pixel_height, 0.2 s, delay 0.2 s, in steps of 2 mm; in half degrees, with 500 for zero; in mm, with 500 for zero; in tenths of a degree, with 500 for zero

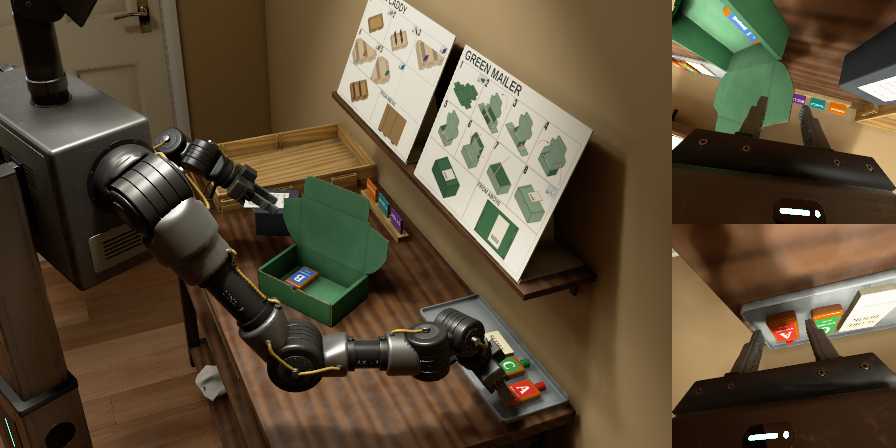R 320 1134 1137, 49 85 21, -38 0 92, 58. L -160 1022 1641, 77 64 3, -12 11 99, 45. Base. Camera 1969, 0 55 84, 100 0 0

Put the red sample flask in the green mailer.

R518388405499499499500 L272204473 B500500500
